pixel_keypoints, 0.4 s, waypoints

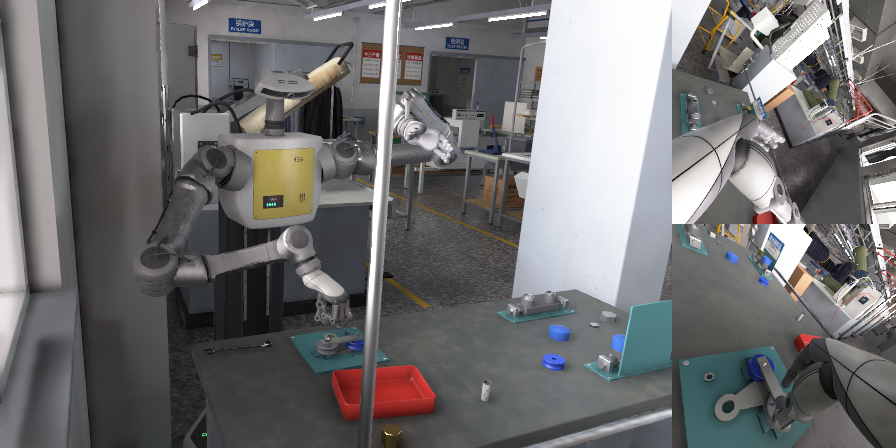R -12 259 1392, -5 96 26, 86 17 -48, 5, tips 17 35 123, 18 66 124, 7 47 80, -11 44 71. L 256 -221 1497, -17 39 -91, -93 -37 2, 104, tips 9 10 133, 25 -112 135, 7 -113 135, -11 -113 131. Camera 678, 4 -97 -25

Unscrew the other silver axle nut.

R493601490486664493496671487t500500500i500500500m500500500r500500499 L593363500571366500613391500
